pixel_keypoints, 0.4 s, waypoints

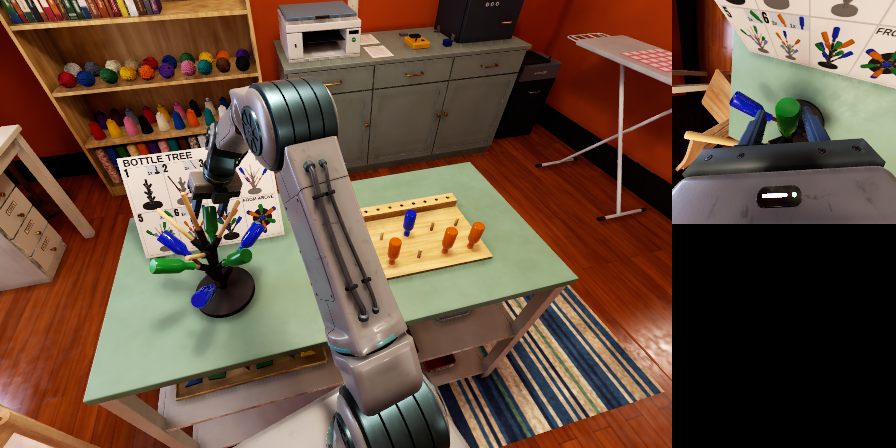R -323 -29 835, -42 66 63, 77 -11 63, 52. Base. Head -28 46. Camera 788, 0 -70 -71

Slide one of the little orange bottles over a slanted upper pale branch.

R395402483369460481400457488 B500500500
